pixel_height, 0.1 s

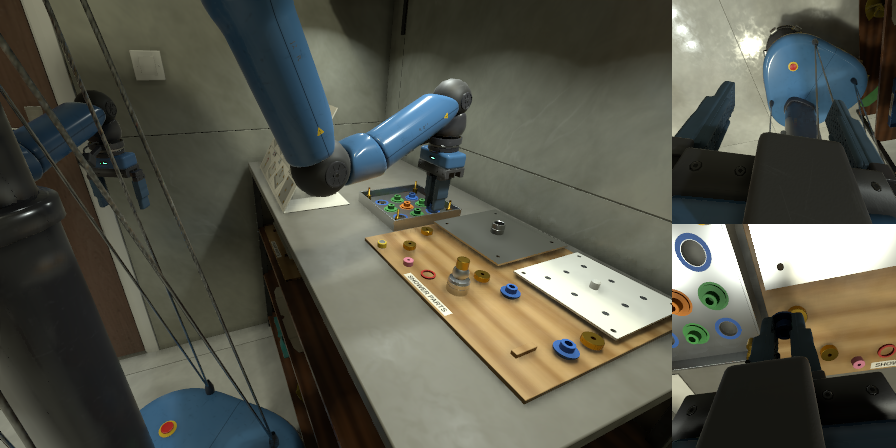R 230 296 690, 0 100 0, 38 0 -92, 17. L -526 331 752, 0 100 0, 100 0 -9, 94. Base. Camera 377, 1 46 89, 100 -1 0

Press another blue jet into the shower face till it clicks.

R435193081501500500483 L123201046 B500500500
